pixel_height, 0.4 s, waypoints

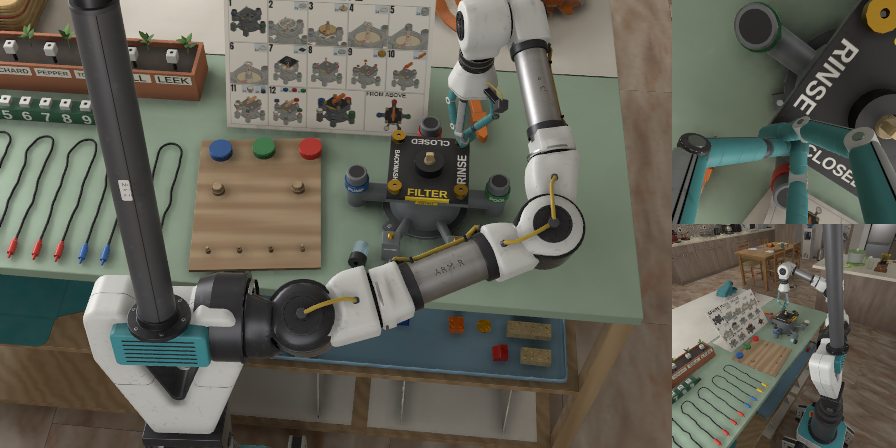R 211 1272 1080, 0 100 1, -100 0 1, 16, tips 0 10 192, -4 -14 192, 18 3 188. Base. Camera 1411, -2 82 57, 100 2 0

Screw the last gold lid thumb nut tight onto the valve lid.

R462138138499511500524t500512495i477498490m502484497 B500500501
